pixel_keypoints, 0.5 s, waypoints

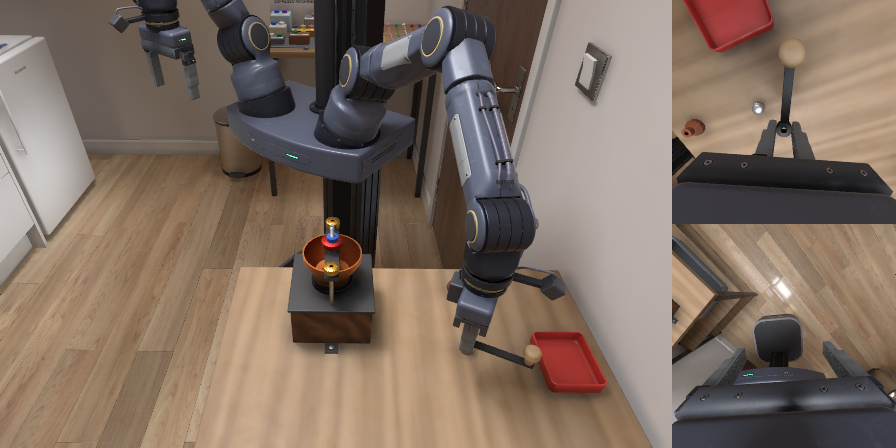R -341 -293 997, 0 80 61, -79 -37 49, 110. L 210 179 738, 0 79 61, -45 54 -71, 21. Base. Camera 1500, 0 -80 -61

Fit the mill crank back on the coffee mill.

R328206500360305500322284500 L551422476545530481546512476 B500500500
